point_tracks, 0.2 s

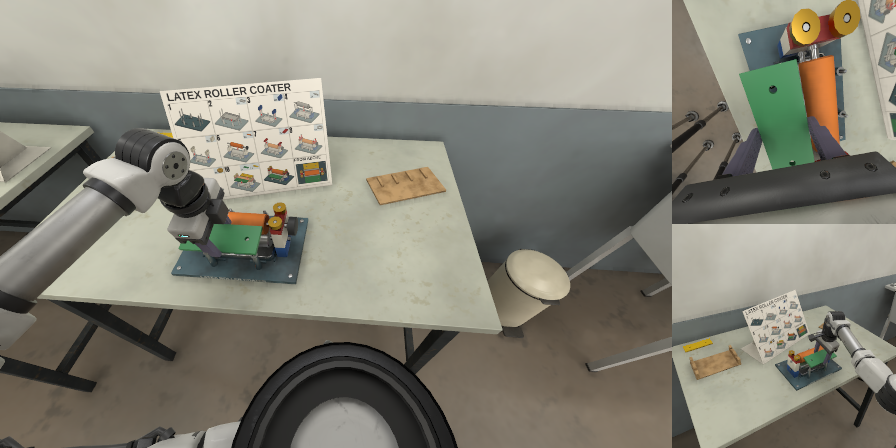R -239 24 551, 1 50 86, 8 -86 50, 63. Base. Head 4 50. Camera 572, 0 -64 -77
0: (190.9, 201.4, 0.447)
1: (212.5, 253.4, 0.530)
2: (224.5, 217.6, 0.572)
base: (0.000, 0.000, 0.000)
head: (0.071, 0.872)

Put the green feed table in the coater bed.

0: (194.7, 209.2, 0.462)
1: (216.2, 255.8, 0.548)
2: (225.9, 225.6, 0.583)
